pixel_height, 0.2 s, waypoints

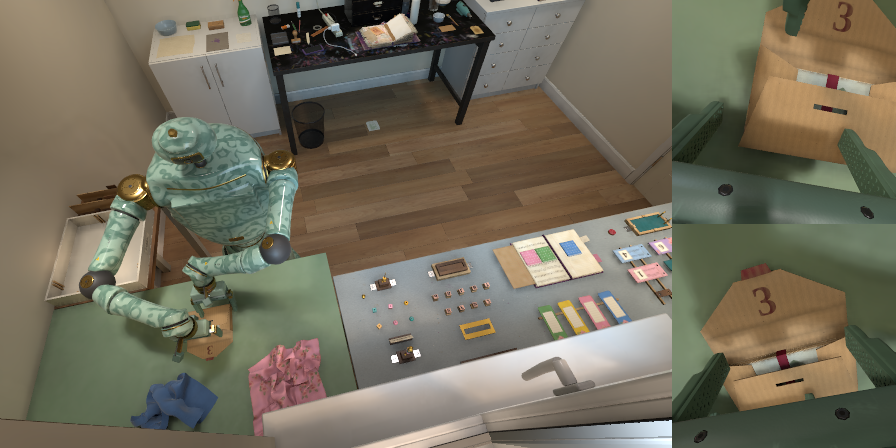R -504 1152 303, -1 100 7, -99 0 -15, 110. L -471 1166 399, 8 93 -35, -98 2 -18, 110. Base. Camera 1203, -3 84 55, 100 4 0

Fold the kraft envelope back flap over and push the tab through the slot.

R191357042487506500500 L218310032501499498501 B500500500
